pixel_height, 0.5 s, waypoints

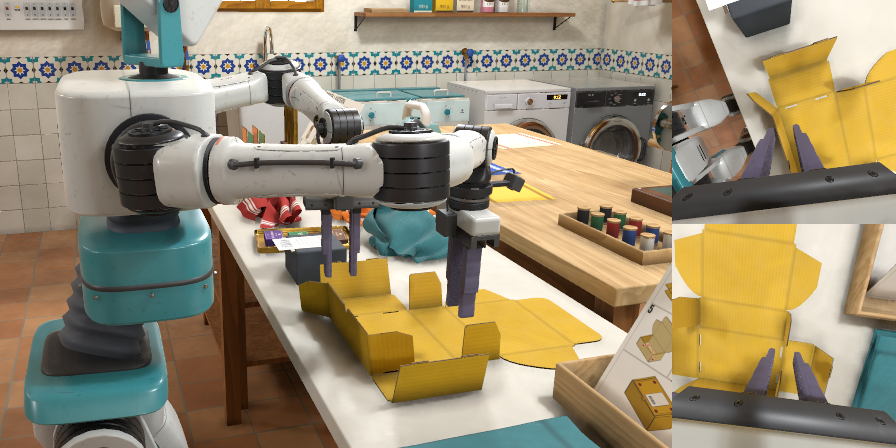R 202 467 1104, -1 100 3, 29 3 -96, 34. L 11 465 1260, 0 100 1, 99 0 14, 34. Base. Camera 578, 0 29 96, 100 -1 0

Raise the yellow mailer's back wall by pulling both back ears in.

R479302107497500499500 L356264114501542499500 B500500500
